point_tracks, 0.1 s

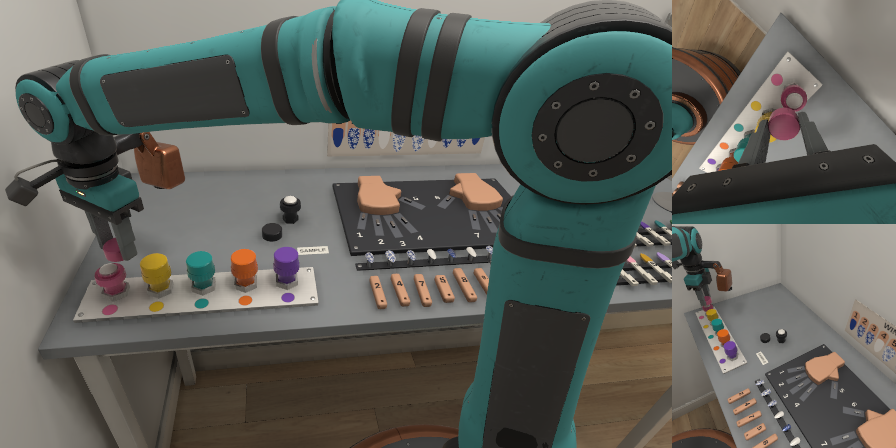R -334 33 644, -4 81 59, -88 -31 36, 40. Camera 527, 5 -81 -59
0: (93.1, 175.6, 0.573)
1: (129.8, 251.0, 0.633)
2: (102.8, 238.1, 0.654)

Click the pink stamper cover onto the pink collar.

0: (78.9, 187.7, 0.581)
1: (113.8, 260.0, 0.642)
2: (91.5, 249.3, 0.660)
